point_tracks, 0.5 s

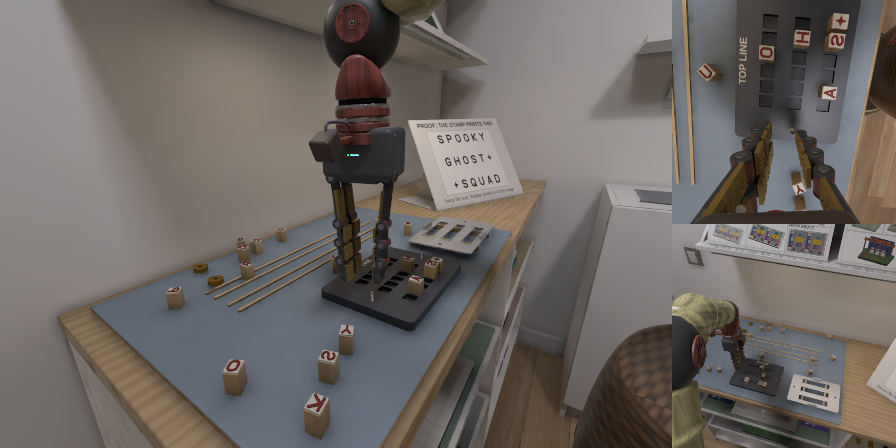R 39 55 424, 4 95 32, 87 12 -48, 27. Camera 261, -3 -95 -31
0: (362.4, 176.2, 0.386)
1: (348.1, 260.4, 0.436)
2: (379.8, 266.8, 0.413)

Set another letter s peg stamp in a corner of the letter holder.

0: (322.8, 204.7, 0.274)
1: (306.6, 316.4, 0.319)
2: (350.8, 325.0, 0.303)
